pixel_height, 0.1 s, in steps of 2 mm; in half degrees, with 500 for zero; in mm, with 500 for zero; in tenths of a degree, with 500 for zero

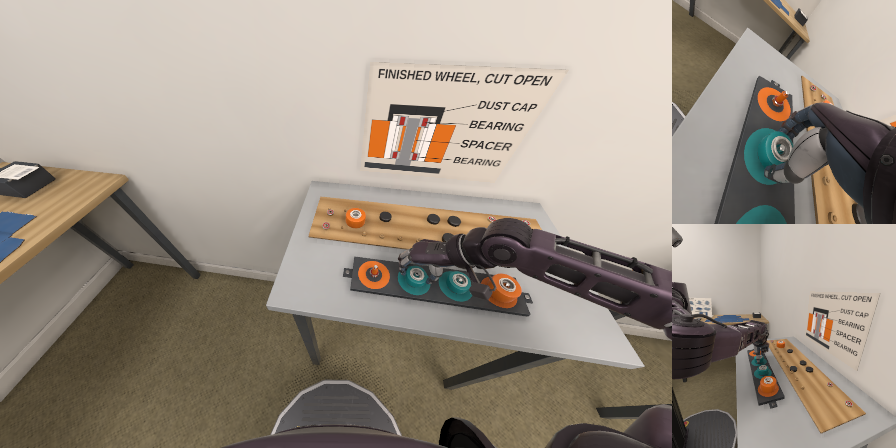R 184 467 255, 0 100 0, -86 0 51, 42, tips 12 10 104, 20 65 105, 5 64 106, -8 36 47, -18 35 43. Base. Camera 1362, 0 75 66, 100 0 0

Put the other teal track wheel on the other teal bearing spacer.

R415273447500500500503t500498500i500502500m500502500r500500500l500500500 B500500500
